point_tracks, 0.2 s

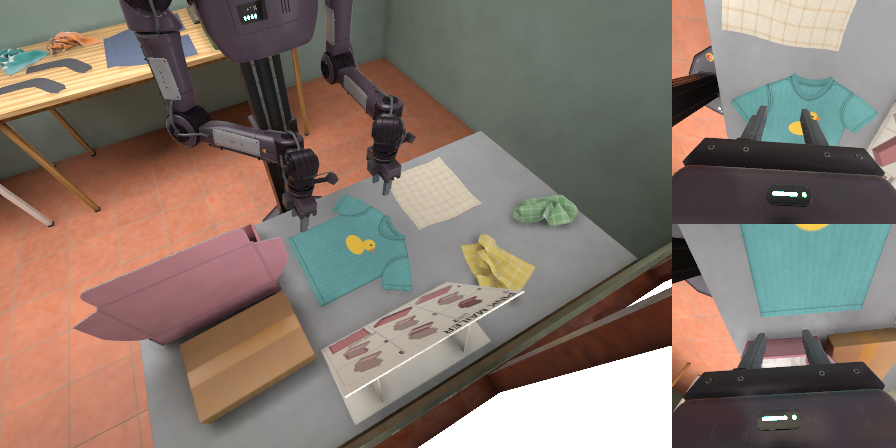R -106 -11 888, -12 62 77, 46 72 -52, 52. L 139 -120 949, 5 56 83, 46 72 -52, 48. Base. Camera 885, -4 -56 -83
0: (299.7, 190.0, 0.795)
1: (293.7, 210.6, 0.906)
2: (303.5, 228.4, 0.869)
10: (383.1, 155.4, 0.850)
11: (385.9, 191.6, 0.932)
12: (374.1, 177.2, 0.967)
base: (0.000, 0.000, 0.000)

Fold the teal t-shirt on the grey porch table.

0: (300.2, 192.4, 0.804)
1: (294.2, 212.5, 0.915)
2: (304.0, 230.3, 0.878)
10: (382.8, 158.1, 0.859)
11: (385.5, 193.7, 0.941)
12: (373.9, 179.3, 0.976)
